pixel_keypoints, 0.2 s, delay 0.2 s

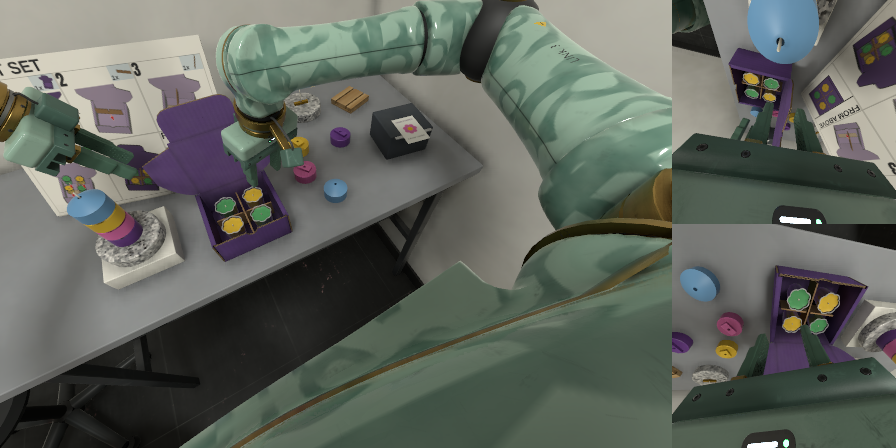R -133 -98 501, -20 42 88, -64 63 -45, 46. L -343 -98 437, 44 25 86, -48 -74 47, 30. Base. Camera 518, 0 -53 -85

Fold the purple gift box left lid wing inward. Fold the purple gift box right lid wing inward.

R445313501447380497428412484 L181343501287394501291423501 B500500500
